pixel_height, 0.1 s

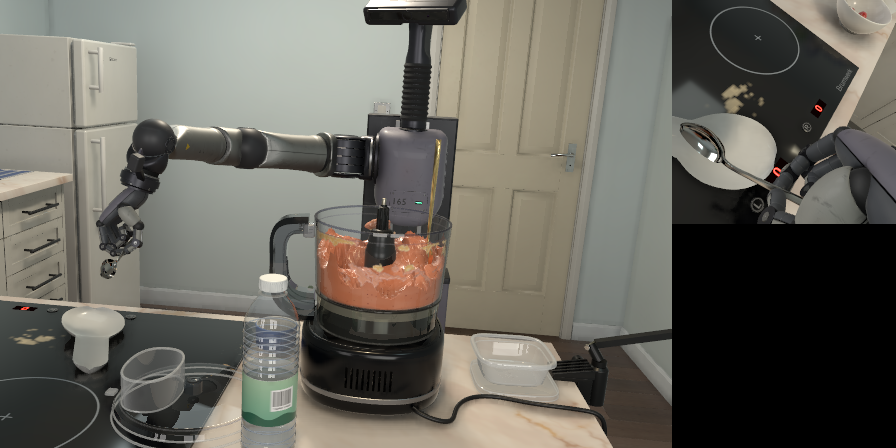R -334 297 1024, 33 89 -31, -92 38 10, 0, tips 15 31 90, 16 42 91, 5 37 53, -8 37 47. Camera 408, 1 21 98, 100 -5 0

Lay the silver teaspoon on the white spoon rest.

R109272081499489509500t501507497i502493496m500500500r500500500
